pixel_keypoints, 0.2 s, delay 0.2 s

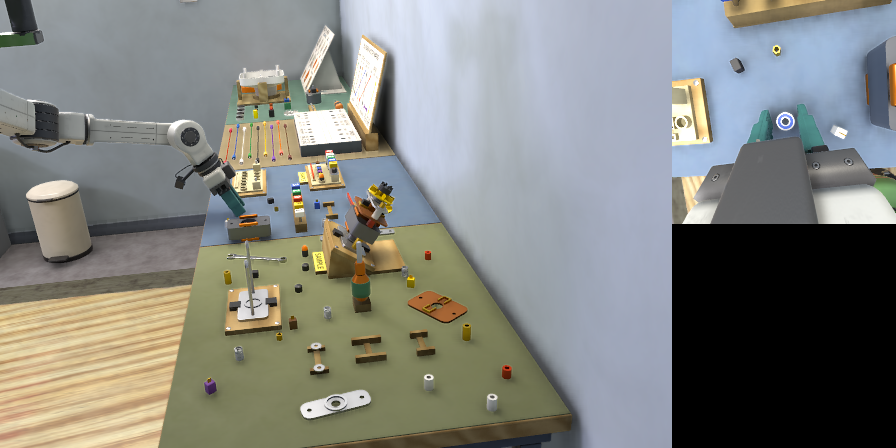R -250 -43 1595, 50 76 42, 18 39 -90, 38. Base. Camera 608, -6 -91 -40

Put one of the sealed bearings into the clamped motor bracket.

R375418500402472489403476511
